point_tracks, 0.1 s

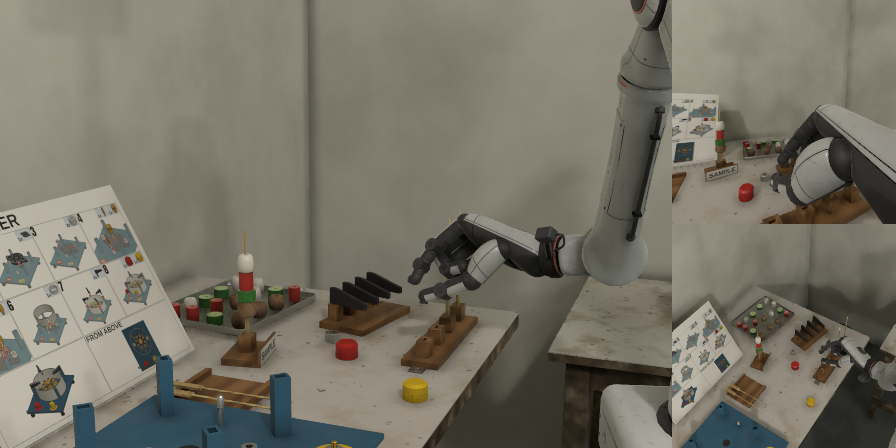R 138 94 1457, -78 59 22, -34 -68 65, 5, tips 21 48 176, 23 85 178, 9 62 106, -14 57 94, -30 56 85. Base. Camera 522, 0 -98 -21
0: (485.7, 237.9, 1.431)
1: (426.6, 288.9, 1.449)
2: (420.3, 277.5, 1.465)
3: (0.021, 0.048, 0.176)
4: (0.023, 0.085, 0.178)
5: (0.009, 0.062, 0.106)
6: (-0.014, 0.057, 0.094)
7: (-0.030, 0.056, 0.085)
base: (0.000, 0.000, 0.000)

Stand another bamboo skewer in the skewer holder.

0: (466.8, 234.1, 1.424)
1: (410.4, 288.8, 1.437)
2: (402.4, 277.1, 1.451)
3: (0.021, 0.048, 0.177)
4: (0.022, 0.086, 0.178)
5: (0.008, 0.062, 0.106)
7: (-0.030, 0.055, 0.085)
